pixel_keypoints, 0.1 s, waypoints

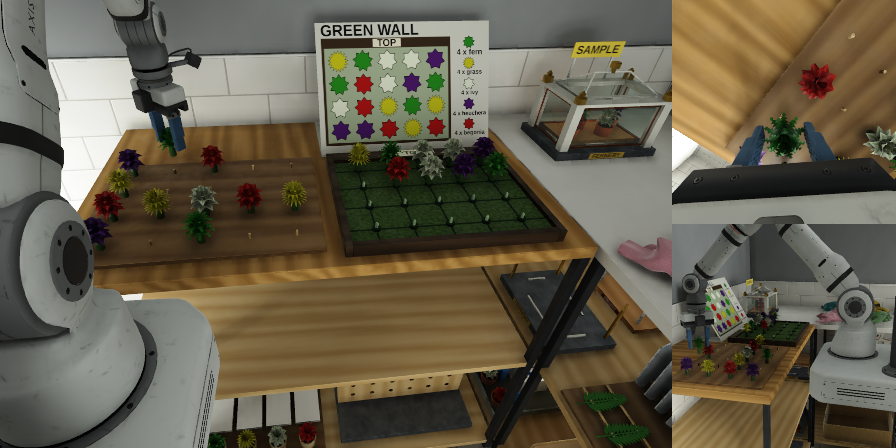R -345 -176 869, -1 78 63, 79 40 -47, 52. Base. Camera 499, 2 -78 -62

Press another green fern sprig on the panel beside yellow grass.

R353253452356340454374352458
